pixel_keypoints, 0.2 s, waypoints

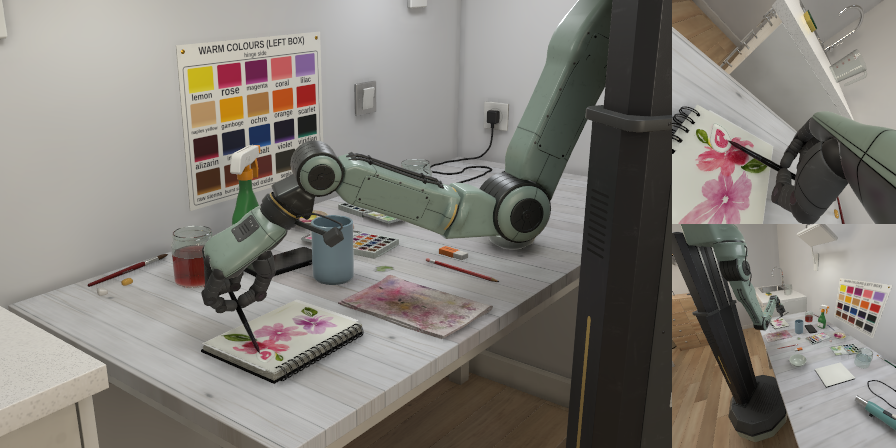R -161 132 1211, -14 80 58, -88 16 -45, 0, tips 22 43 128, 25 64 131, 8 53 82, -14 49 73. Base. Camera 557, -2 -95 -31

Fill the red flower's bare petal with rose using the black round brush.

R404537495t500502500i500497499m500500500r500500500 B500500500
